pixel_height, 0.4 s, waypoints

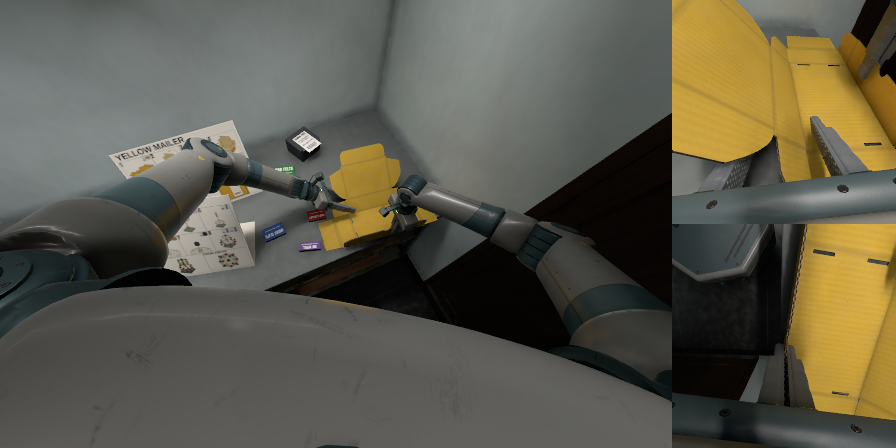R 224 830 386, 1 100 -3, -29 3 96, 2. L 54 842 515, 81 58 9, 27 -24 -93, 72. Base. Camera 874, 0 90 44, 100 0 0

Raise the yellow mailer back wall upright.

R393229044500500500498 L352209032500500500499 B500500500
